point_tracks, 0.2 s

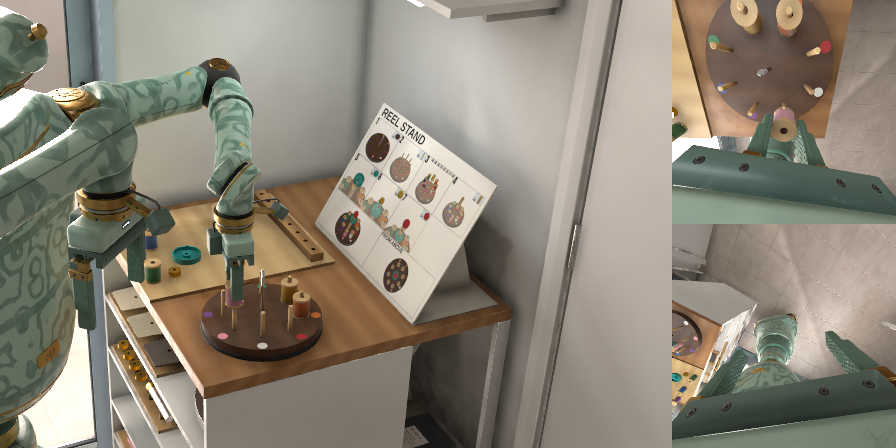R -281 89 1324, -5 88 47, -33 43 -84, 110. L -176 110 1831, -4 88 47, 27 47 -84, 31. Base. Camera 1086, 5 -88 -47
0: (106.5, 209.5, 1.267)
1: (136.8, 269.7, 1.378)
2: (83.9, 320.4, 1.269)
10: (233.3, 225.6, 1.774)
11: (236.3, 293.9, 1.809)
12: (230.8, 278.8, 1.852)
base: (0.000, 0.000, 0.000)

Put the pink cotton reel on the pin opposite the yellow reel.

0: (106.5, 209.4, 1.267)
1: (136.9, 269.6, 1.378)
2: (84.0, 320.3, 1.269)
10: (233.6, 228.0, 1.777)
11: (235.0, 291.5, 1.825)
12: (232.8, 285.6, 1.842)
